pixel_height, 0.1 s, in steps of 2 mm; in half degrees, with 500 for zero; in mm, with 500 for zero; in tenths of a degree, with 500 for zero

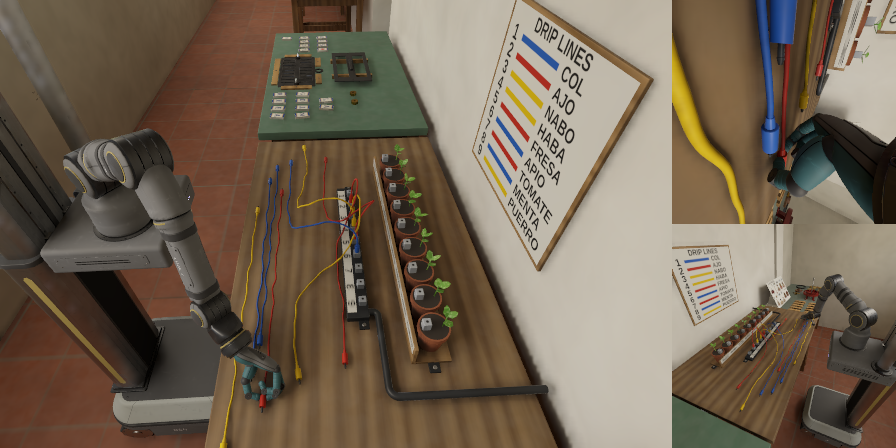R -150 790 296, 0 64 -77, 100 7 5, 3, tips 15 28 91, 15 50 92, 5 37 63. Base. Camera 1613, 0 70 71, 100 0 0

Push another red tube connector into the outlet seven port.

R262402410500500501497t500503497i501495497m500500498 B500500500
